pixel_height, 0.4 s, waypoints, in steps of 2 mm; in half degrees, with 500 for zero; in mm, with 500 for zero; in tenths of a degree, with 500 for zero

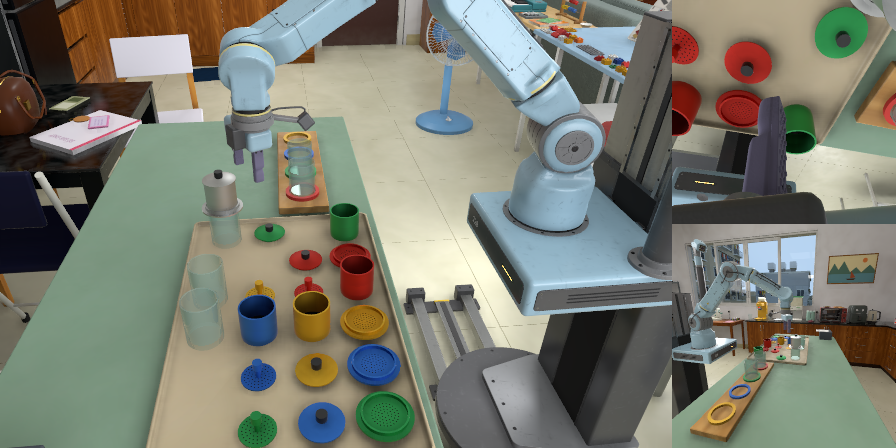R -137 424 828, 0 100 0, -55 0 84, 72. Base. Camera 1428, 0 54 84, 100 0 0

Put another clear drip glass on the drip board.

R229229489500473500500 B500500500
